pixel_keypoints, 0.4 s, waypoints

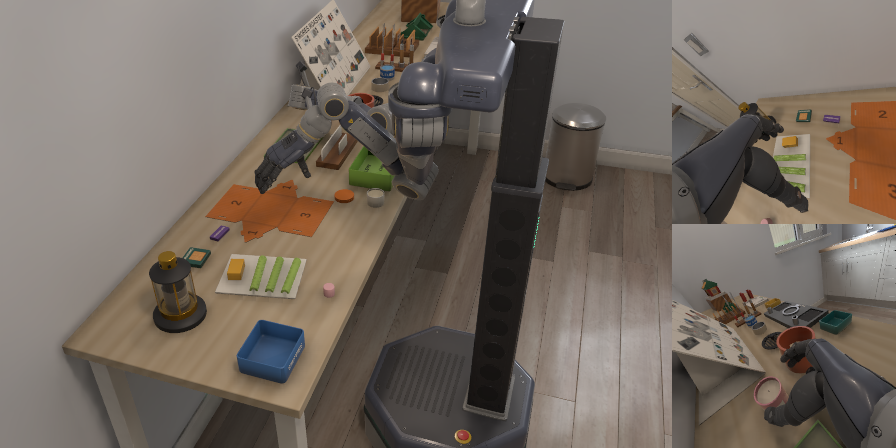R -41 -408 2241, -20 5 98, 96 -19 20, 72, tips 15 3 124, 24 90 125, 6 91 125, -10 40 66, -22 39 59. L -126 -110 1613, -3 72 69, 94 -21 25, 96, tips 15 12 123, 21 -106 124, 4 -106 125, -13 -107 122, -28 -104 102. Base. Camera 1882, -4 -81 -59

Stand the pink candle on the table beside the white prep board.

R491315520473330519496325518t500502500i500498500m500498500r500500500l500500500 L446371500 B500500500
